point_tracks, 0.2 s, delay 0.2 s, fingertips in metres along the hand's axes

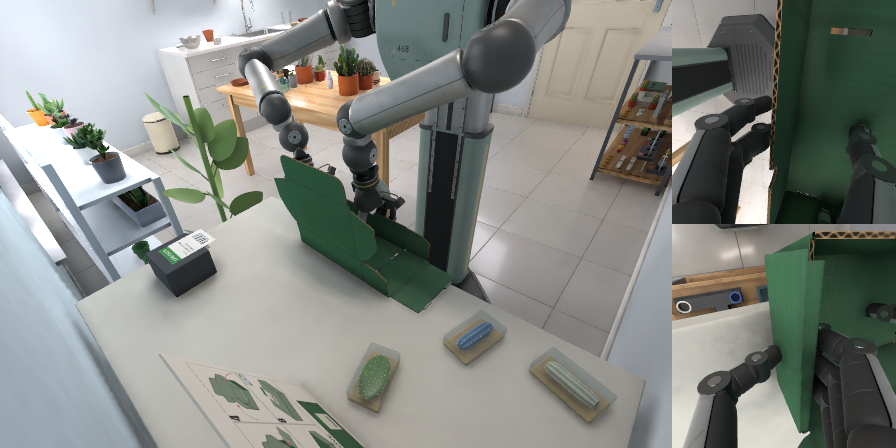R -46 -9 968, 27 92 29, 64 5 -77, 3, tips 0 -10 141, 23 14 143, 0 11 147, -23 9 150. L 111 2 928, 26 67 70, -68 64 -37, 62, tips 0 76 144, 23 -19 149, 0 -3 144, -23 -22 147. Base. Camera 1386, -9 -81 -58
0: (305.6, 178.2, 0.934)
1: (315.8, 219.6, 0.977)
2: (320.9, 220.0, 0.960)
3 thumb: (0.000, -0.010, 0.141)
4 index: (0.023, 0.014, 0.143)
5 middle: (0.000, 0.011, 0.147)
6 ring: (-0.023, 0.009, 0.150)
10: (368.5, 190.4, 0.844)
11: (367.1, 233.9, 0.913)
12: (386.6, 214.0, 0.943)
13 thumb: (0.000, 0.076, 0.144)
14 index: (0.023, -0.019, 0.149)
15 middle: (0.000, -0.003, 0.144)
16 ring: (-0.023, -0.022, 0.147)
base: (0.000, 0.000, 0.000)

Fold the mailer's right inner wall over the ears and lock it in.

0: (308.6, 181.0, 0.929)
1: (315.9, 221.6, 0.981)
2: (320.5, 222.8, 0.966)
3 thumb: (0.000, 0.002, 0.135)
4 index: (0.023, 0.013, 0.143)
5 middle: (0.000, -0.003, 0.141)
6 ring: (-0.023, -0.011, 0.141)
10: (368.5, 196.1, 0.847)
11: (371.3, 235.8, 0.922)
12: (386.7, 218.4, 0.944)
13 thumb: (0.000, 0.065, 0.148)
14 index: (0.023, -0.020, 0.149)
15 middle: (0.000, 0.001, 0.142)
